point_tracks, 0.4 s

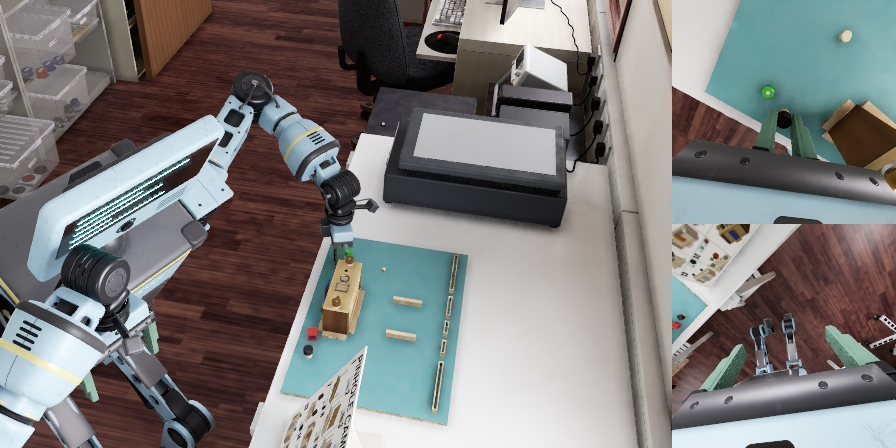R -338 229 1153, -1 76 65, -62 50 -61, 110. L 7 78 1798, -2 76 64, 16 64 -75, 20. Base. Camera 1257, 1 -76 -65
0: (107.1, 315.8, 1.075)
1: (152.9, 342.6, 1.192)
2: (87.7, 393.8, 1.113)
10: (338.7, 217.2, 1.721)
11: (339.1, 260.0, 1.783)
12: (336.4, 249.2, 1.813)
base: (0.000, 0.000, 0.000)

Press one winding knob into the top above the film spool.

10: (339.3, 205.3, 1.695)
11: (339.2, 246.4, 1.765)
12: (337.6, 241.0, 1.780)
